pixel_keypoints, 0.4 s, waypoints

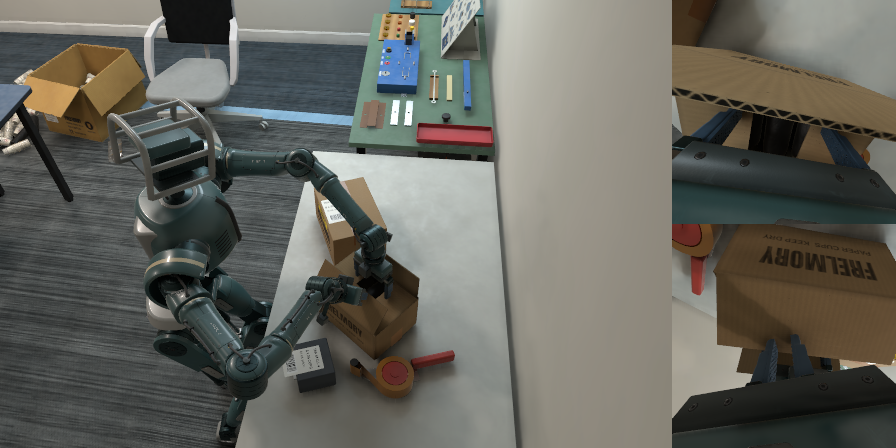R 66 200 1557, 50 18 84, -83 -18 53, 20. L 112 179 1661, 4 68 74, 69 51 -51, 110. Base. Camera 1496, -4 -68 -73

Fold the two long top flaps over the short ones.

R508607531532614531523610528 L534519470545572477522548465 B500500500
